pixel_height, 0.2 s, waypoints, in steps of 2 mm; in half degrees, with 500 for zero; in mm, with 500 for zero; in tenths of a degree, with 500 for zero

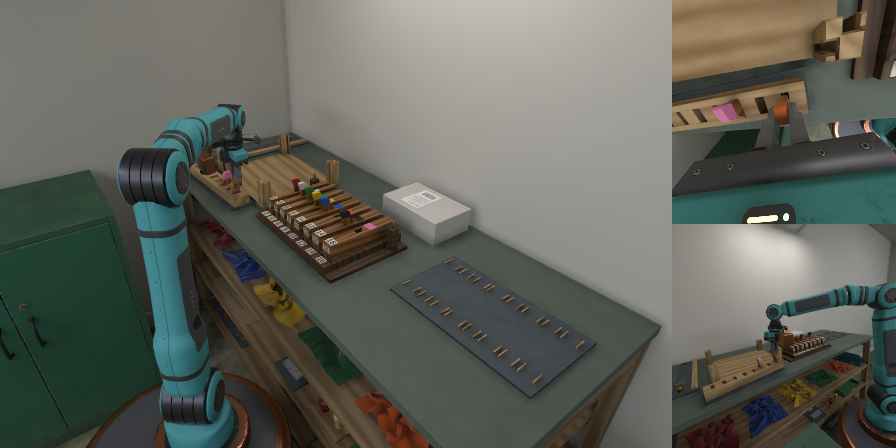R -353 646 1398, -5 99 9, 62 10 -78, 14. Base. Camera 1610, 0 51 86, 100 1 0

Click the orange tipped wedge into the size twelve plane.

R235177483502500501486 B500500500
